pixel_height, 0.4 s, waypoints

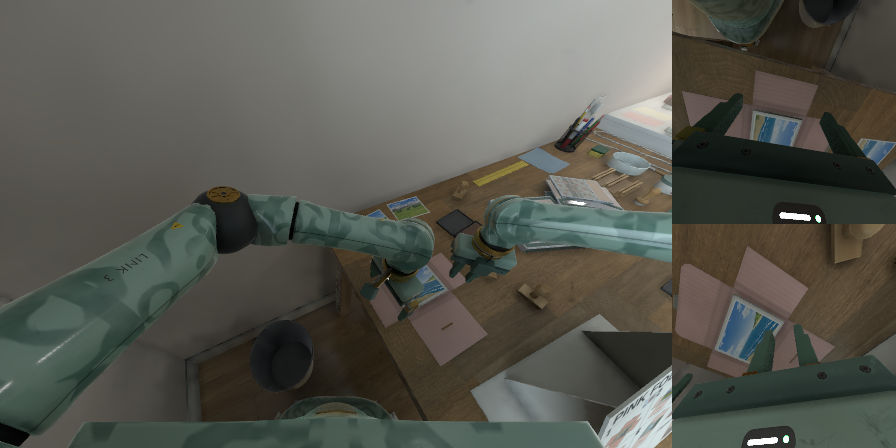R 312 510 262, -3 100 -1, 94 2 -33, 28. L 124 521 219, 0 100 0, -44 0 90, 108. Base. Head 0 50. Camera 588, 0 77 64, 100 0 0

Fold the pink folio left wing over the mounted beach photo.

R460278064501498501500 L387292067 B500500500
